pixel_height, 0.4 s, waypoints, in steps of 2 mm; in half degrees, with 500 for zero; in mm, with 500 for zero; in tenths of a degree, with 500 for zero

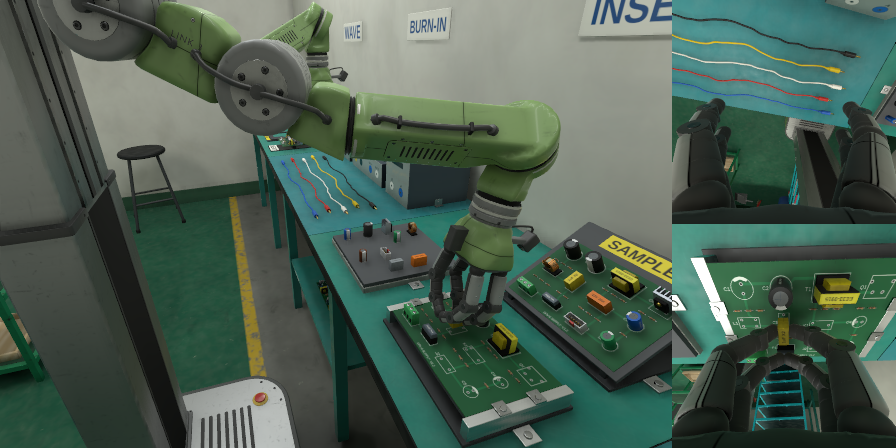R 160 359 426, -23 97 -7, 29 0 -96, 7, tips 18 -12 146, 18 11 146, -18 6 144, -18 -6 144. L -52 211 1074, -1 100 0, 46 0 -89, 126, tips 18 74 147, 18 -74 147, -18 -74 147, -18 74 147. Base. Camera 1227, -1 44 90, 100 3 0

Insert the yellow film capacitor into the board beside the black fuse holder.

R452313433500500500493t500509496i500488495m500494497r500506497 L319123508499501499500
